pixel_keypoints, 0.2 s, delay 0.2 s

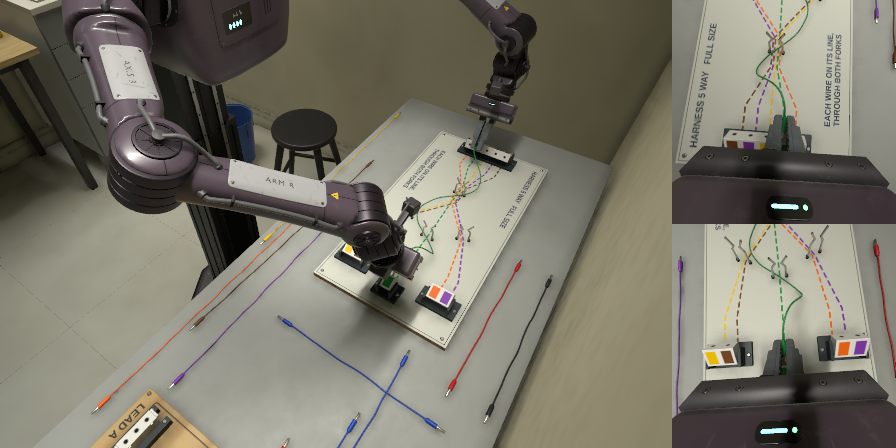R 125 81 884, 30 28 91, 82 41 -40, 6. L 369 -207 1144, -28 89 36, -82 -42 40, 6. Base. Camera 772, -1 -68 -74

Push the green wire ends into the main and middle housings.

R547542499555559498563566501 L658314505637379503643382506 B500500500
